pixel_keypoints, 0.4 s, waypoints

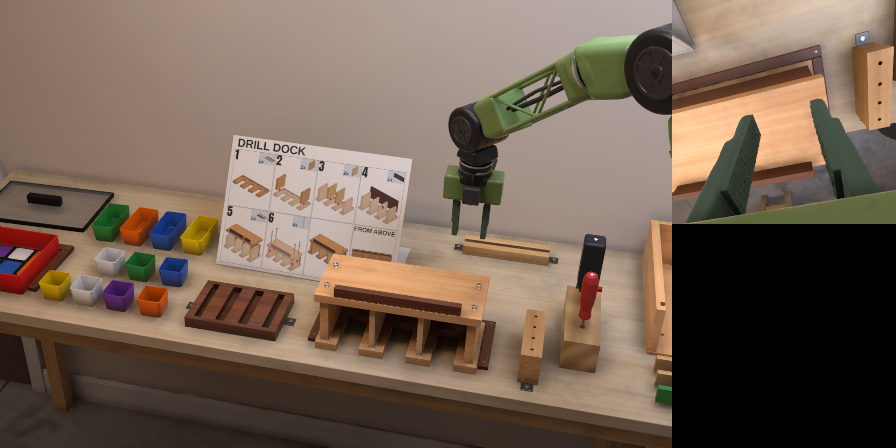R 266 20 1864, -1 85 53, 97 14 -20, 45. Base. Camera 1224, 1 -85 -53

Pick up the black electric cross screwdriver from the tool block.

R699431494674506494710513493
